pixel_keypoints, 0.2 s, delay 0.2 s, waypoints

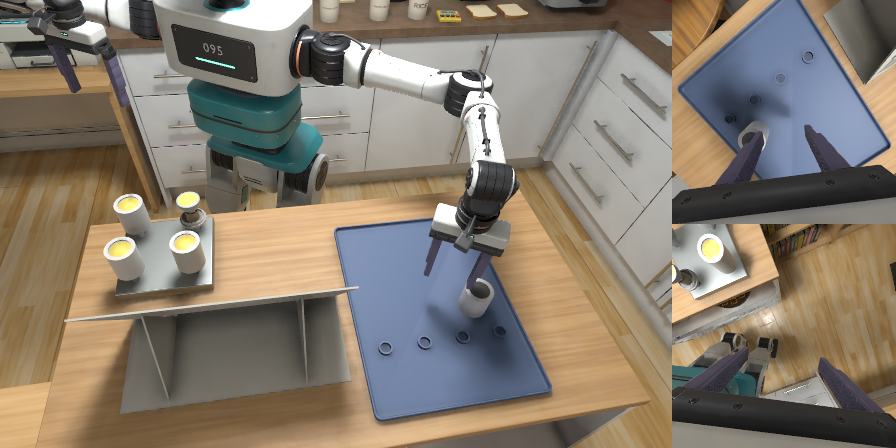R -556 -307 1040, -4 66 75, -93 -29 20, 128. L 228 102 893, -6 65 75, -94 -28 17, 75. Base. Camera 837, 5 -66 -75

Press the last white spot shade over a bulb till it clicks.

R244230500 L662532513620578510667595513 B500500500
